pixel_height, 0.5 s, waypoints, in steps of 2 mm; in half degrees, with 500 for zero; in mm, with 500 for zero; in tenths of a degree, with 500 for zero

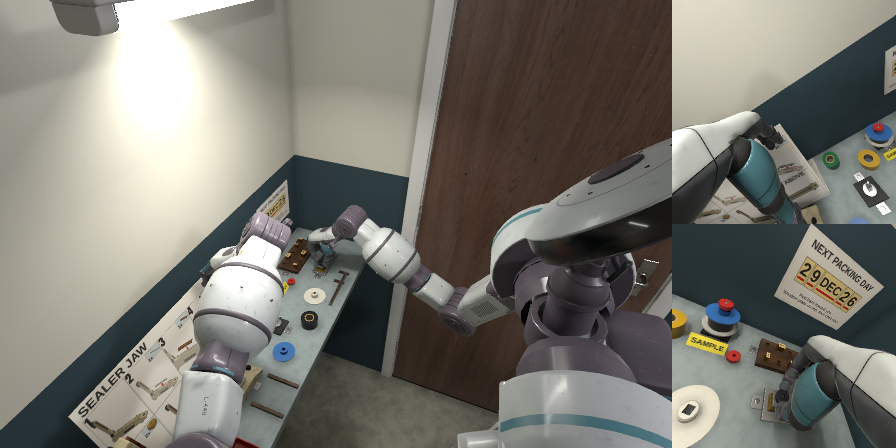R -45 968 1063, 0 100 0, -78 0 63, 6, tips 18 39 152, 25 76 154, 9 55 79. L -243 733 693, 0 100 0, 94 0 -34, 119, tips 21 14 152, 30 -130 154, 6 -130 154. Base. Camera 1884, 1 60 80, 100 -1 0

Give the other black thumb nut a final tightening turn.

R320259458501535500494t510524492i503477491m500500499 L237288575m500500500 B500500500
